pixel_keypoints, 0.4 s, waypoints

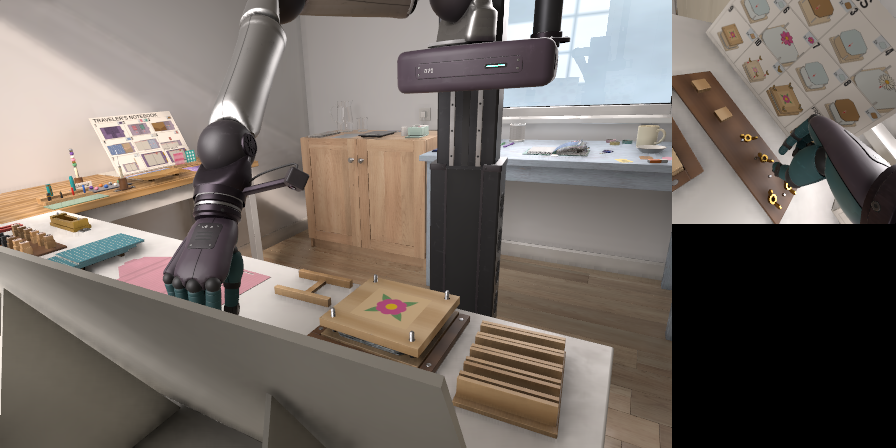R -138 131 517, 7 95 32, -17 33 -93, 5, tips 15 32 125, 15 61 125, 6 44 74, -10 40 66, -21 39 59. Base. Camera 331, -6 -95 -31

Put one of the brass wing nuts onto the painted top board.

R379556517397678512391693521t500500500i500500500m500500500r500500500l500500500 B500500500
